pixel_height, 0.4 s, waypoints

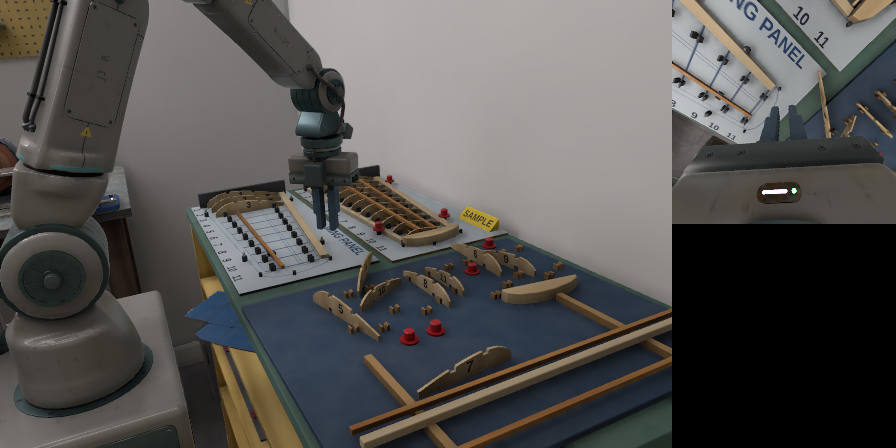R -36 301 861, -1 100 1, 93 1 -37, 13. Base. Camera 387, -2 34 94, 100 7 0

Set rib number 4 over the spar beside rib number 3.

R361246066499479500500
